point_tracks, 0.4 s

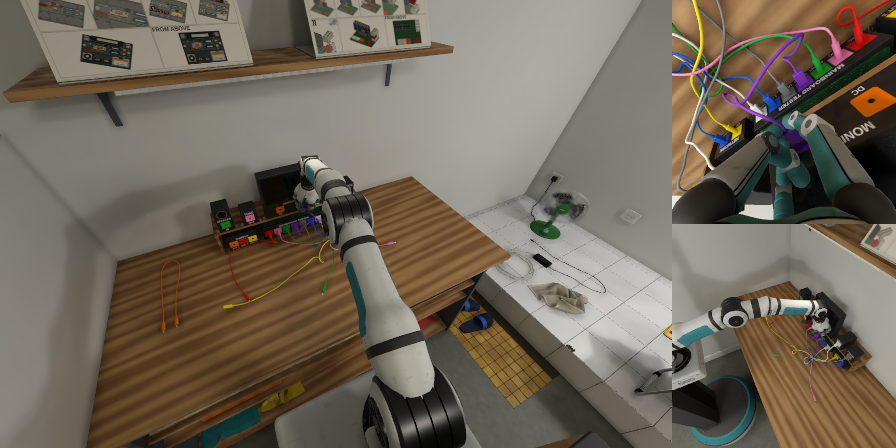R -127 -69 1121, -15 53 84, -39 -81 44, 35, tips 0 28 99, 10 -3 148, 20 17 147, -14 18 148, -9 -3 146. Base. Camera 866, 0 -73 -68
0: (307.0, 189.1, 1.020)
1: (307.5, 211.9, 1.109)
2: (303.2, 201.9, 1.133)
3: (0.000, 0.028, 0.099)
4: (0.010, -0.003, 0.148)
5: (0.020, 0.017, 0.147)
6: (-0.014, 0.018, 0.148)
7: (-0.009, -0.003, 0.146)
base: (0.000, 0.000, 0.000)

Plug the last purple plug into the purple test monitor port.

0: (306.5, 188.3, 1.022)
1: (306.4, 209.7, 1.114)
2: (303.4, 202.5, 1.132)
4: (0.005, 0.001, 0.144)
5: (0.015, 0.016, 0.145)
6: (-0.008, 0.017, 0.146)
7: (-0.005, -0.003, 0.144)
